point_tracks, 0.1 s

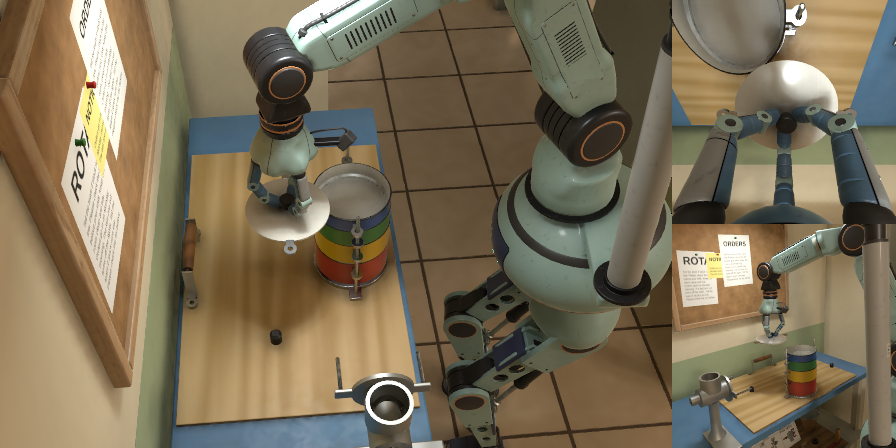R -74 -38 1131, 0 64 77, -42 69 -58, 17, tips 0 -14 145, 16 10 145, -15 9 145. Base. Camera 1095, 0 -65 -76
0: (282.1, 140.4, 1.039)
1: (291.9, 189.7, 1.142)
2: (280.6, 206.2, 1.120)
3: (0.000, -0.014, 0.145)
4: (0.016, 0.010, 0.145)
5: (-0.015, 0.009, 0.145)
base: (0.000, 0.000, 0.000)

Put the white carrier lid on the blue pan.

0: (305.4, 108.5, 1.052)
1: (311.6, 163.1, 1.151)
2: (305.2, 172.8, 1.138)
3: (0.000, 0.004, 0.135)
4: (-0.006, -0.006, 0.130)
5: (0.006, -0.003, 0.131)
